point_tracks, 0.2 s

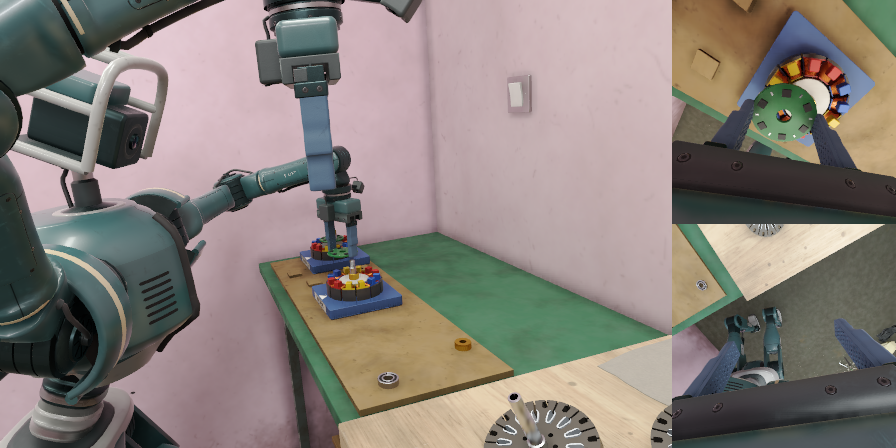R -14 -53 470, 10 97 23, 3 23 -97, 110. L 15 58 1202, 9 97 23, 63 12 -77, 65. Base. Camera 465, -10 -97 -23
0: (305.9, 27.8, 0.442)
1: (320.0, 158.4, 0.533)
2: (320.7, 175.3, 0.406)
10: (336.6, 197.7, 1.174)
11: (353.1, 250.7, 1.169)
12: (330.0, 244.9, 1.235)
base: (0.000, 0.000, 0.000)

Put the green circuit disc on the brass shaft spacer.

0: (305.9, 27.6, 0.442)
1: (320.0, 158.2, 0.533)
2: (320.7, 175.2, 0.406)
10: (344.2, 198.8, 1.152)
11: (359.8, 252.5, 1.150)
12: (338.6, 247.3, 1.208)
